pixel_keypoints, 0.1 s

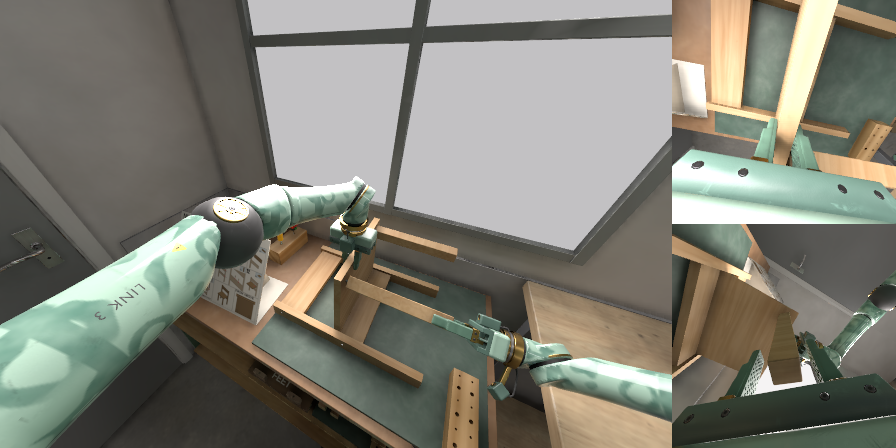R 229 215 508, -89 -28 37, -31 -25 -92, 60. L 43 109 625, -1 81 59, 89 28 -37, 20. Base. Head 3 36. Camera 733, 0 -80 -59

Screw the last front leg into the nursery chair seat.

R660677501594648486603629515 L516506500518558506511555494 B500500500
